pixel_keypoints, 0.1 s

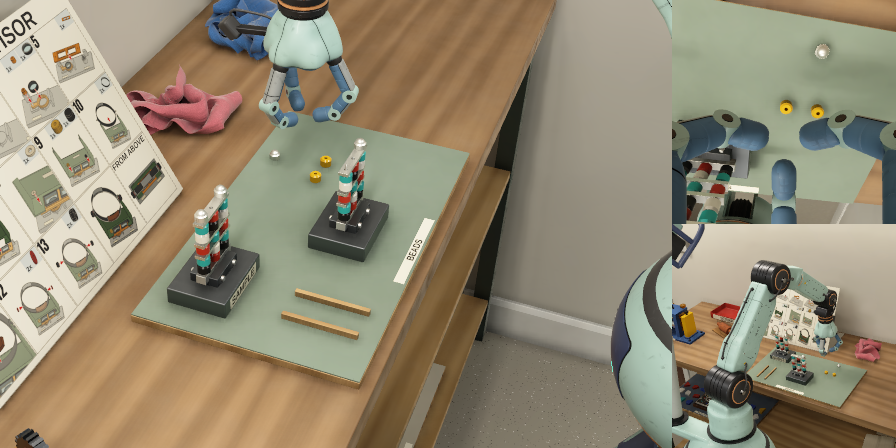R -42 -133 1304, -2 79 62, 66 -45 60, 25, tips 0 -20 132, 18 10 132, -18 10 132. Base. Camera 815, 4 -78 -62

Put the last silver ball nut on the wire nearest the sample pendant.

R453225524448362522459338524t500500500i500500500m500500500 B500500500
